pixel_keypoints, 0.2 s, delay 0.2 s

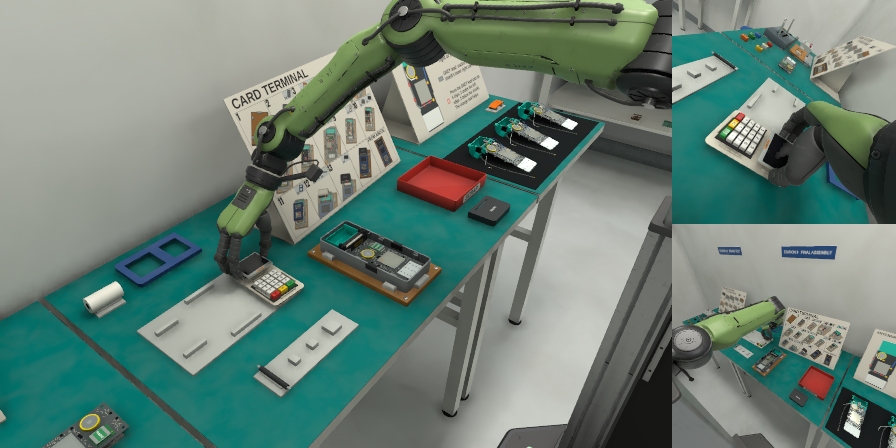R -154 65 938, -1 83 56, -64 42 -64, 52, tips 15 14 125, 24 80 125, 6 80 125, -10 43 56. Base. Camera 1443, 0 -82 -57

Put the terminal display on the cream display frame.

R407472503425546498401568508t501512499i499494500m500494499r500500500 B500500500
